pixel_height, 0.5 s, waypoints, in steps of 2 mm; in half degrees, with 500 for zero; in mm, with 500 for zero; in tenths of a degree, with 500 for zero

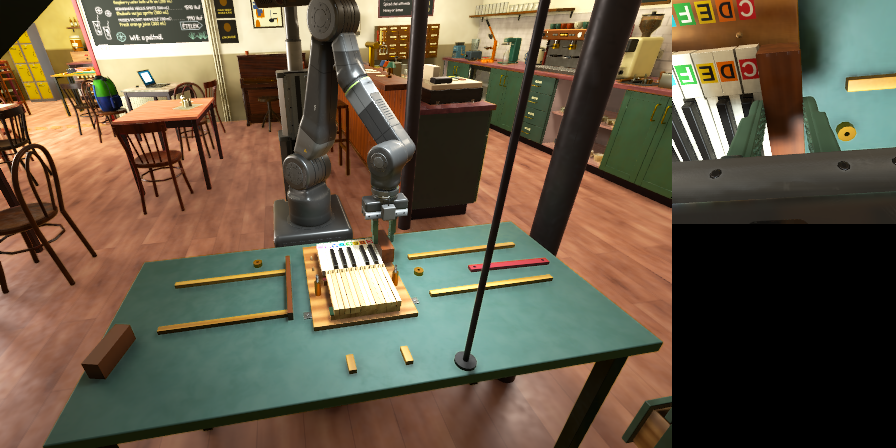R 112 498 807, 0 100 0, 99 0 16, 33. Base. Camera 1323, -2 49 87, 100 3 0

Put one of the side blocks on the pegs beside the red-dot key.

R382242405500500500467
